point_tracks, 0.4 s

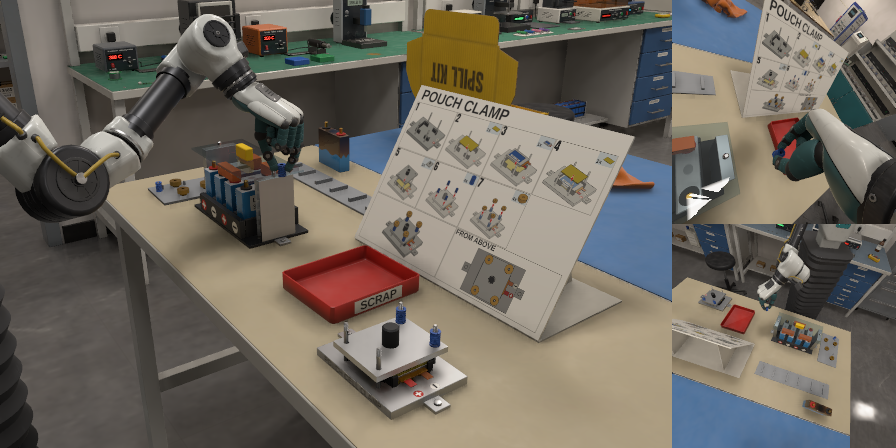R -88 -99 1106, 2 92 39, 99 4 -17, 3, tips 15 33 124, 16 57 125, 6 45 63, -10 42 56, -22 42 51. Base. Camera 514, -1 -92 -40
0: (277.4, 90.3, 1.060)
1: (274.8, 162.8, 1.108)
2: (288.4, 163.2, 1.104)
3: (0.015, 0.033, 0.124)
4: (0.016, 0.057, 0.125)
5: (0.006, 0.045, 0.063)
6: (-0.010, 0.042, 0.056)
7: (-0.022, 0.042, 0.051)
base: (0.000, 0.000, 0.000)

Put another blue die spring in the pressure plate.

0: (296.8, 116.9, 0.960)
1: (295.0, 194.7, 1.011)
2: (305.6, 197.0, 1.000)
3: (0.016, 0.041, 0.122)
4: (0.017, 0.049, 0.123)
6: (-0.010, 0.043, 0.056)
7: (-0.021, 0.041, 0.052)
